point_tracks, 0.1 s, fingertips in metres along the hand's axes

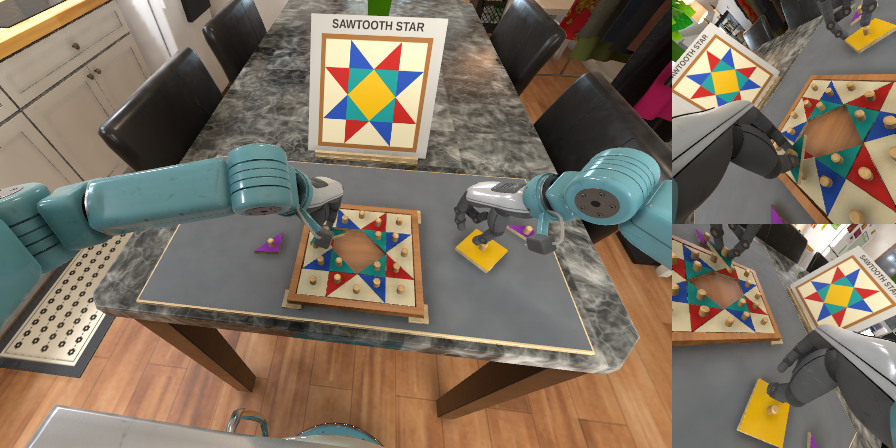R 243 14 548, 0 62 79, -53 -67 52, 10, tips 15 29 124, 16 65 125, 6 44 74. L -19 6 546, 1 61 79, -51 68 -53, 1, tips 15 -35 124, 16 -57 125, 7 -45 63. Base. Camera 1418, 0 -62 -78
0: (497.7, 183.0, 0.454)
1: (475.8, 236.6, 0.540)
2: (463.1, 225.3, 0.556)
3 thumb: (0.015, 0.029, 0.124)
4 index: (0.016, 0.065, 0.125)
5 middle: (0.006, 0.044, 0.074)
10: (322.0, 177.9, 0.452)
11: (321.6, 230.4, 0.541)
12: (327.6, 222.5, 0.552)
13 thumb: (0.015, -0.035, 0.124)
14 index: (0.016, -0.057, 0.125)
15 middle: (0.007, -0.045, 0.063)
base: (0.000, 0.000, 0.000)

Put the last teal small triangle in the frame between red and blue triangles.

0: (515.9, 186.4, 0.456)
1: (490.9, 239.3, 0.542)
2: (478.5, 227.6, 0.559)
3 thumb: (0.016, 0.030, 0.124)
4 index: (0.015, 0.065, 0.125)
10: (340.9, 174.0, 0.463)
11: (338.3, 225.8, 0.553)
12: (341.7, 217.7, 0.564)
13 thumb: (0.016, -0.048, 0.120)
14 index: (0.018, -0.044, 0.120)
15 middle: (0.006, -0.045, 0.062)
